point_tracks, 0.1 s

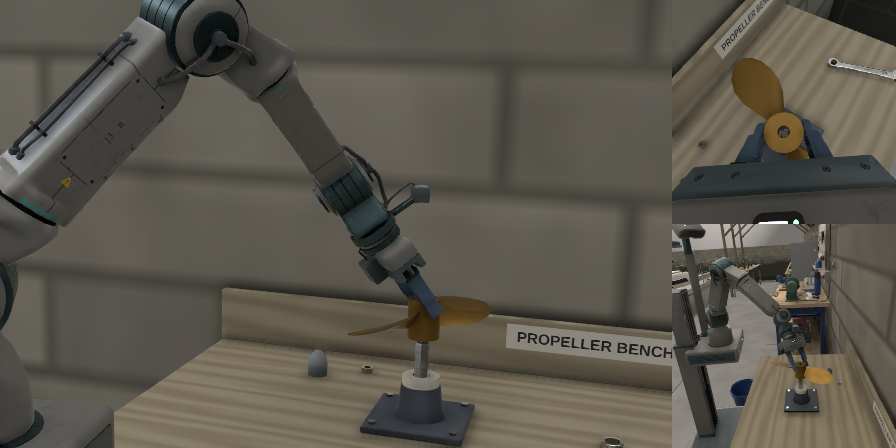R 132 119 1313, 55 77 32, 33 15 -93, 48. Camera 1337, 3 -99 -17
0: (381.0, 240.8, 1.275)
1: (414.5, 297.4, 1.345)
2: (433.5, 308.2, 1.282)

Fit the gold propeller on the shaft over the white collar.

0: (379.3, 246.0, 1.276)
1: (414.4, 302.9, 1.341)
2: (430.5, 312.2, 1.287)
